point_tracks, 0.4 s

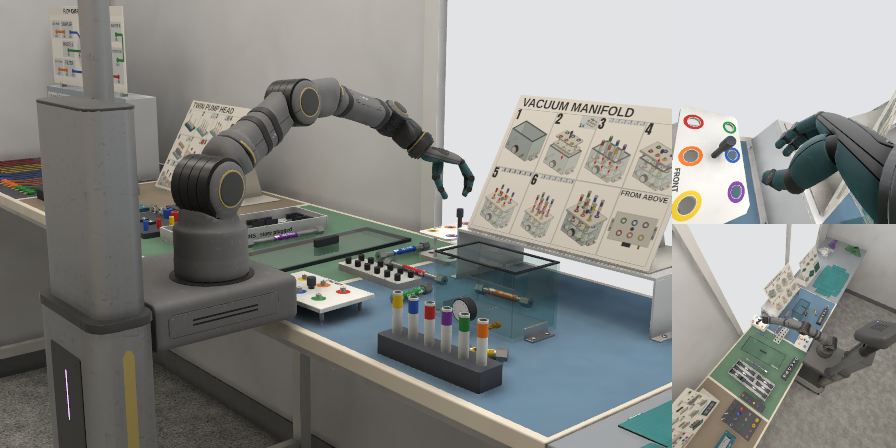R 261 -70 2000, 21 96 20, 97 -18 -15, 31, tips 12 17 105, 19 61 106, 3 60 106. Base. Camera 553, 0 -97 -23
0: (443.6, 137.9, 1.976)
1: (442.3, 193.4, 2.004)
2: (465.3, 189.1, 1.996)
3: (0.012, 0.017, 0.105)
4: (0.019, 0.061, 0.106)
5: (0.003, 0.060, 0.106)
base: (0.000, 0.000, 0.000)

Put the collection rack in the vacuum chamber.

0: (440.5, 134.6, 1.981)
1: (440.5, 190.1, 2.009)
2: (463.7, 185.0, 2.002)
4: (0.018, 0.062, 0.105)
5: (0.003, 0.061, 0.105)
